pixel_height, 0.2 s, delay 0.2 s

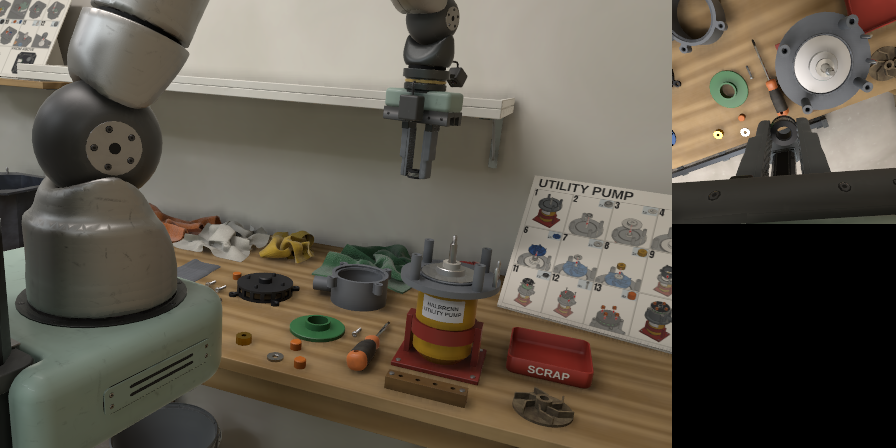R 134 133 884, -1 100 1, 79 1 -62, 22. Base. Camera 448, 2 25 97, 100 -7 0

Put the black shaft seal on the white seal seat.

R456207261499515499478
